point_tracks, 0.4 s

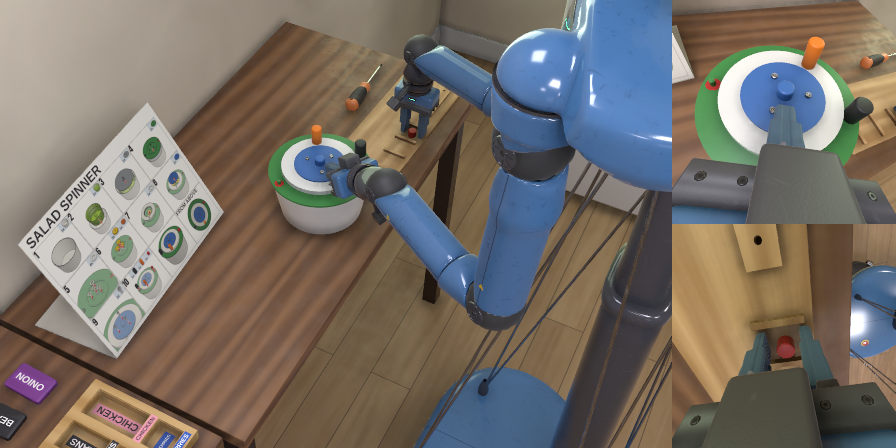R 185 -227 2144, -1 67 74, 87 37 -33, 34. L -8 -111 1871, -46 -20 87, 85 -39 36, 0. Base. Camera 1458, 0 -67 -74
0: (416.4, 87.9, 2.055)
1: (402.5, 123.6, 2.153)
2: (423.1, 131.3, 2.135)
10: (358.9, 178.4, 1.766)
11: (335.3, 167.5, 1.874)
12: (327.0, 171.1, 1.867)
base: (0.000, 0.000, 0.000)

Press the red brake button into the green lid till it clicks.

0: (415.9, 88.0, 2.056)
1: (408.4, 126.2, 2.148)
2: (416.1, 129.0, 2.141)
10: (358.6, 180.5, 1.771)
11: (335.5, 170.6, 1.879)
12: (327.1, 174.2, 1.872)
